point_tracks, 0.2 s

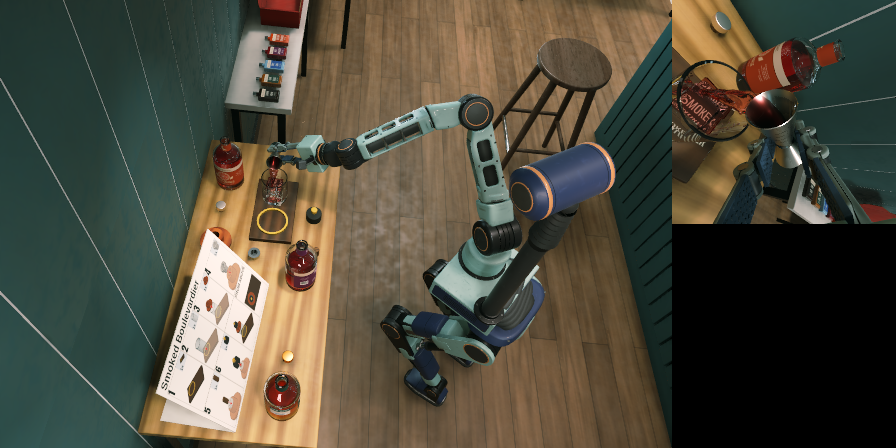R -181 -216 1717, -78 -8 62, -38 -73 -57, 26. Base. Camera 2330, 7 -54 -84
0: (305.5, 152.9, 1.643)
1: (279.5, 158.7, 1.730)
2: (272.9, 146.7, 1.704)
base: (0.000, 0.000, 0.000)

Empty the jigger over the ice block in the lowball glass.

0: (301.3, 151.8, 1.630)
1: (274.2, 153.1, 1.712)
2: (270.0, 149.9, 1.697)
